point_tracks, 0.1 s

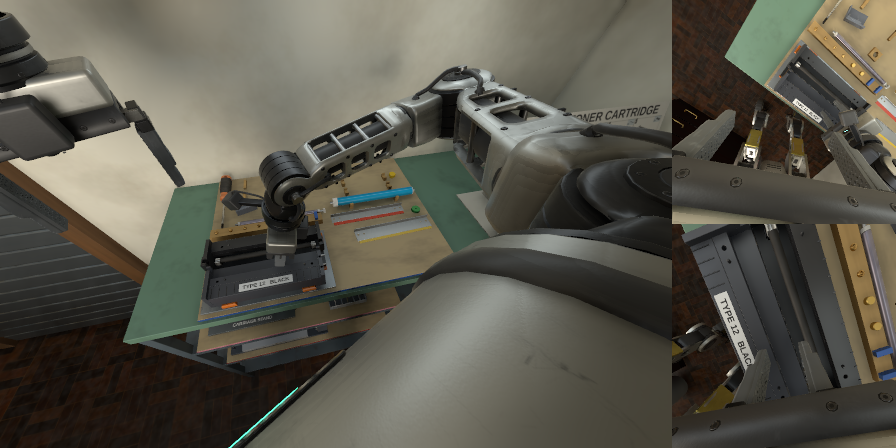R -118 60 478, -23 59 77, -9 -80 59, 35. L -251 -33 259, 0 63 78, 79 -48 38, 110. Base. Head -38 51. Camera 498, 0 -63 -78
0: (282.2, 216.6, 0.385)
1: (278.9, 262.8, 0.462)
2: (280.2, 240.1, 0.494)
10: (-5.3, 76.1, 0.165)
11: (177.6, 172.4, 0.283)
12: (45.5, 221.0, 0.234)
base: (0.000, 0.000, 0.000)
head: (-0.656, 0.894)

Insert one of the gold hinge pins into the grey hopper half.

0: (301.9, 198.7, 0.428)
1: (280.8, 235.4, 0.505)
2: (285.7, 219.2, 0.531)
10: (-4.2, 75.9, 0.165)
11: (178.1, 172.3, 0.284)
12: (46.0, 220.7, 0.234)
